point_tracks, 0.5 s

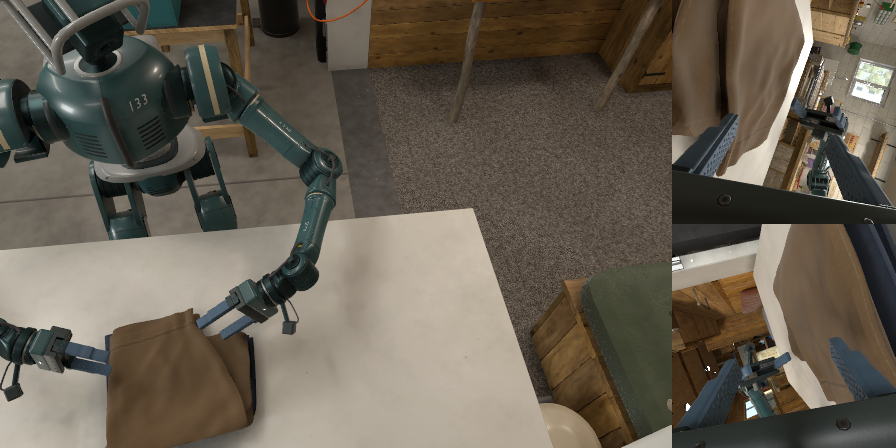R -454 272 978, 94 28 19, -31 51 80, 84. L -246 212 1023, -84 55 2, -29 -41 -86, 84. Base. Camera 1086, 0 -58 -82
0: (37.9, 347.9, 0.956)
1: (100.7, 354.3, 0.936)
2: (104.1, 369.5, 1.020)
10: (263.5, 294.7, 1.021)
11: (201.4, 320.6, 0.978)
12: (226.7, 332.5, 1.068)
base: (0.000, 0.000, 0.000)

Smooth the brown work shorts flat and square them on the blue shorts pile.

0: (46.8, 354.7, 0.985)
1: (108.0, 361.1, 0.965)
2: (110.7, 375.3, 1.049)
10: (263.2, 303.1, 1.055)
11: (203.2, 328.4, 1.012)
12: (227.6, 339.5, 1.101)
